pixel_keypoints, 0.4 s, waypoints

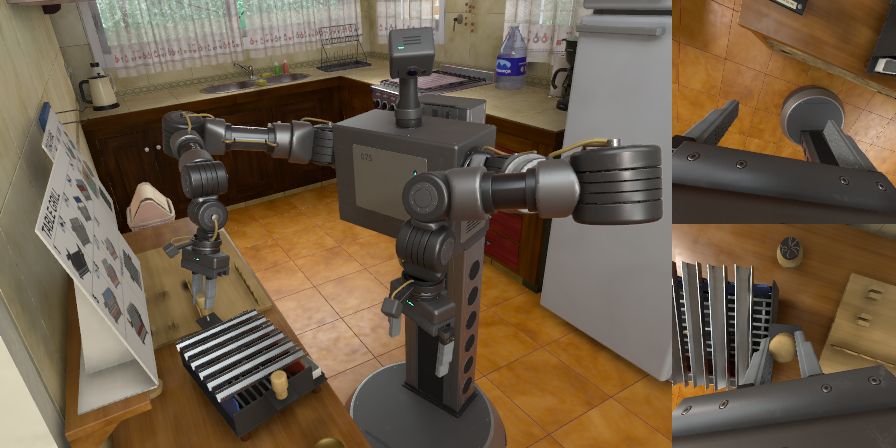R -309 180 1098, -10 97 20, -83 -19 52, 28. L 143 218 829, 1 90 45, -56 -36 75, 110. Base. Camera 785, -8 -89 -45

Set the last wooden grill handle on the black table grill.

R372549509372624515366620502 L584598500556653500606715500 B500500499
